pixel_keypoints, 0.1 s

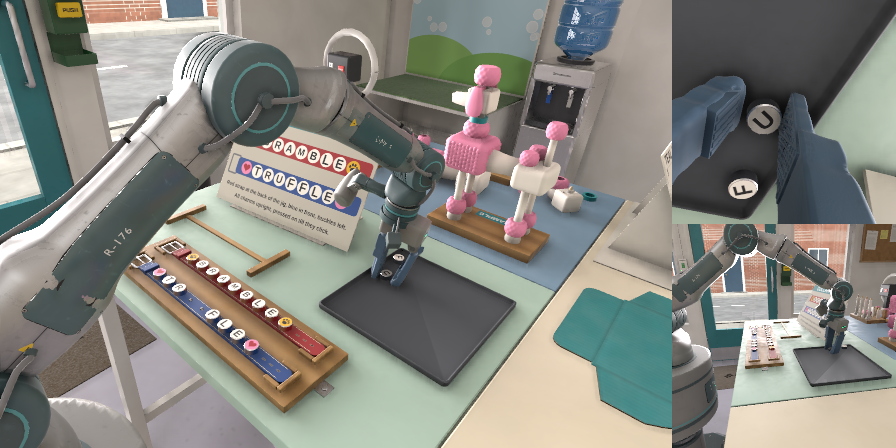R 90 96 912, -19 80 56, -86 -41 30, 28. Base. Camera 1370, 4 -87 -50

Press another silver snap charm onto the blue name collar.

R558499501550576503535564498 B500500500
